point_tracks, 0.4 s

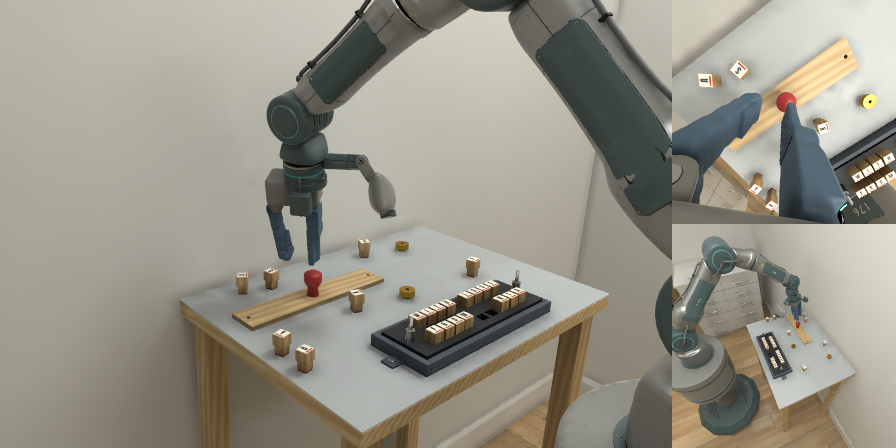R -44 51 1062, 3 86 52, 99 6 -16, 29. Camera 494, 2 -94 -34
0: (304.4, 189.8, 1.000)
1: (294.3, 252.4, 1.066)
2: (322.9, 254.3, 1.058)

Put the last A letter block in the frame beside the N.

0: (251.0, 194.7, 1.016)
1: (240.5, 254.0, 1.085)
2: (269.1, 254.0, 1.087)
